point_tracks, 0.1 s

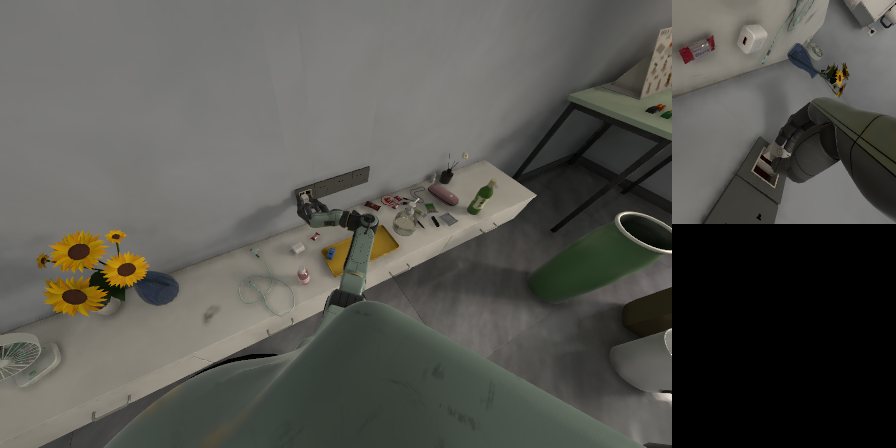R -115 -84 899, -57 -70 44, -82 49 -29, 19, tips 20 37 149, 30 76 150, 9 74 150, -13 51 67. Base. Head -59 52. Camera 840, 0 -62 -78
0: (322.6, 222.8, 0.847)
1: (310.4, 199.8, 0.905)
2: (302.2, 204.2, 0.894)
3: (0.020, 0.037, 0.149)
4: (0.030, 0.076, 0.150)
5: (0.009, 0.074, 0.150)
6: (-0.013, 0.051, 0.067)
base: (0.000, 0.000, 0.000)
head: (-1.033, 0.901)

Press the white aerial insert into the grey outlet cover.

0: (321.9, 221.8, 0.850)
1: (308.2, 199.7, 0.906)
2: (303.2, 202.4, 0.899)
3: (0.021, 0.044, 0.147)
4: (0.031, 0.074, 0.149)
5: (0.008, 0.070, 0.148)
head: (-1.030, 0.901)
